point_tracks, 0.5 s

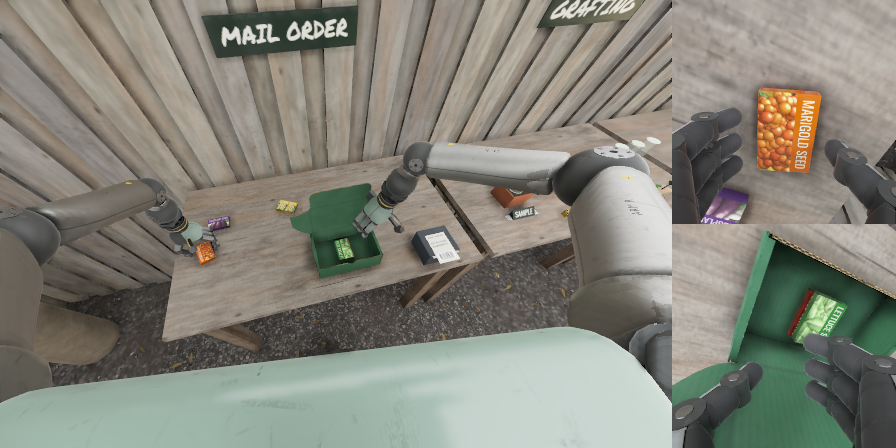R 105 5 767, -26 48 84, -73 46 -50, 34, tips 0 -27 145, 23 25 147, 0 25 147, -23 25 147. L -503 92 840, 0 57 82, -83 46 -32, 69, tips 0 44 145, 23 -43 147, 0 -43 147, -23 -43 147. Base. Head -6 55. Camera 781, 0 -57 -82
0: (381.1, 205.4, 0.666)
1: (371.0, 220.9, 0.780)
2: (360.4, 228.3, 0.753)
3: (0.000, -0.027, 0.145)
4: (0.023, 0.025, 0.147)
5: (0.000, 0.025, 0.147)
6: (-0.023, 0.025, 0.147)
10: (183.1, 230.2, 0.741)
11: (188.6, 253.5, 0.825)
12: (212.8, 241.8, 0.854)
13: (0.000, 0.044, 0.145)
14: (0.023, -0.043, 0.147)
15: (0.000, -0.043, 0.147)
16: (-0.023, -0.043, 0.147)
base: (0.000, 0.000, 0.000)
head: (-0.104, 0.957)

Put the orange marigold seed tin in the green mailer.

0: (426.8, 183.2, 0.665)
1: (395.6, 200.0, 0.759)
2: (396.4, 209.8, 0.728)
3: (0.000, -0.024, 0.145)
4: (0.023, 0.023, 0.146)
5: (0.000, 0.023, 0.146)
6: (-0.023, 0.023, 0.147)
10: (185.7, 232.7, 0.754)
11: (190.9, 255.4, 0.838)
12: (214.6, 243.9, 0.866)
13: (0.000, 0.044, 0.144)
14: (0.023, -0.042, 0.147)
15: (0.000, -0.042, 0.147)
16: (-0.023, -0.041, 0.147)
